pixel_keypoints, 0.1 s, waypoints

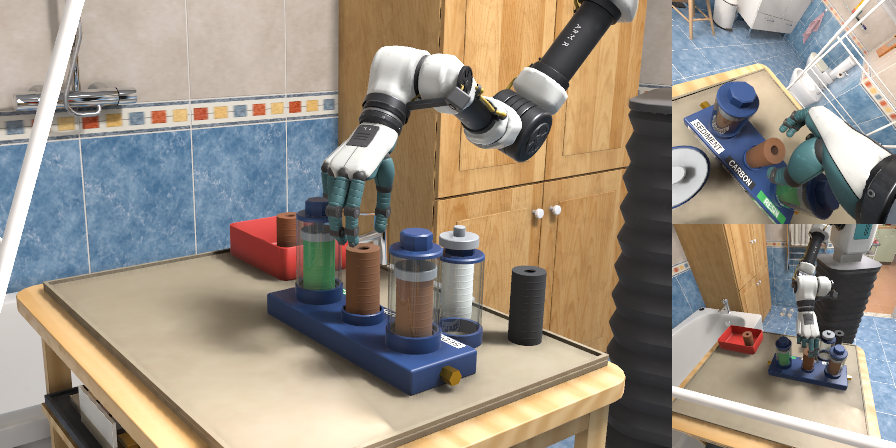R 38 6 1060, 0 97 26, -59 20 -78, 59, tips 15 10 124, 24 84 126, 6 84 126, -10 41 66, -21 40 59. Base. Camera 1244, 0 -97 -25

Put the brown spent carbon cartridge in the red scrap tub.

R528377500543503498511520502t500501500i500500500m501500500r500500498l500500499 B500500500
